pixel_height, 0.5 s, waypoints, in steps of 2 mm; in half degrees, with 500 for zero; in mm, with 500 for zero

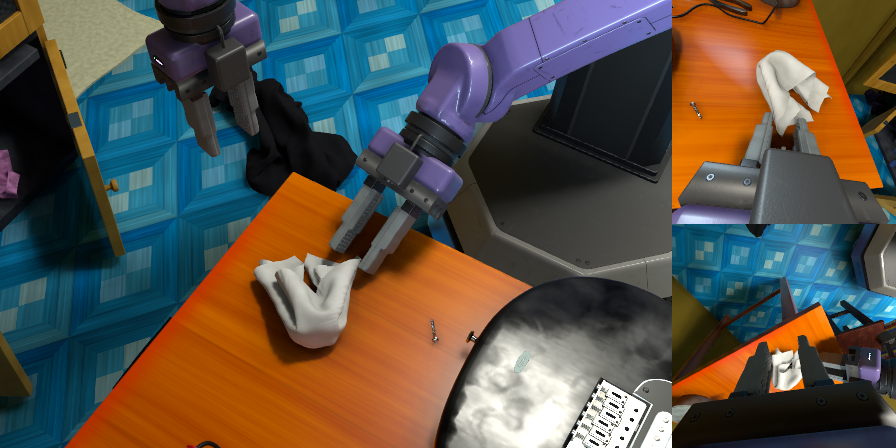R -98 641 589, 12 98 -13, 78 -1 62, 36. L 34 742 514, -55 55 -63, -75 0 66, 30. Camera 1480, 1 80 59, 100 -2 0

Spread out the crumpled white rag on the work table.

R225130419500500500500 L356250370501500499470
